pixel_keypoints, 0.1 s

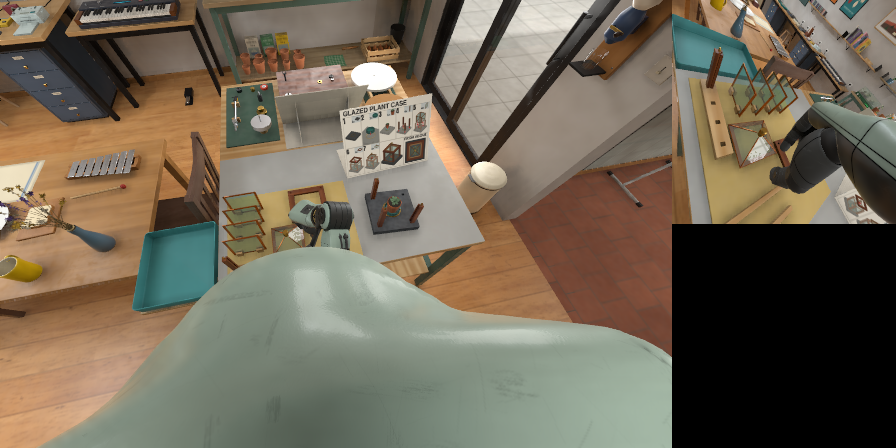R -99 20 829, 4 41 91, -77 -57 29, 18, tips 19 30 149, 20 82 151, 8 52 89, -13 49 79. Camera 934, 0 -46 -89

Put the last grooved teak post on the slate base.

R447492487458517491451512486t500500500i500500500m500500500r500500499
